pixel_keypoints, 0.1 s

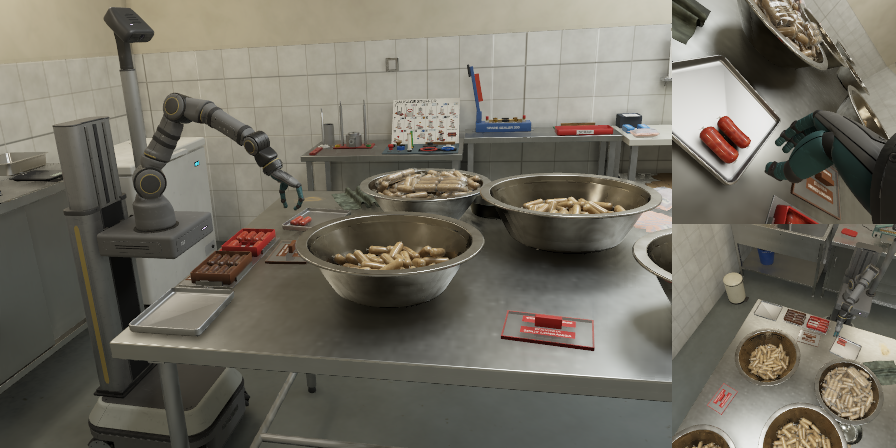R -138 -58 1807, -1 95 32, 93 12 -34, 25, tips 12 21 105, 18 58 106, 3 58 105. Base. Camera 1433, -6 -95 -30

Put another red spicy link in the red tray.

R463412525458466525473468522t500500500i500500500m500500500 B500500500
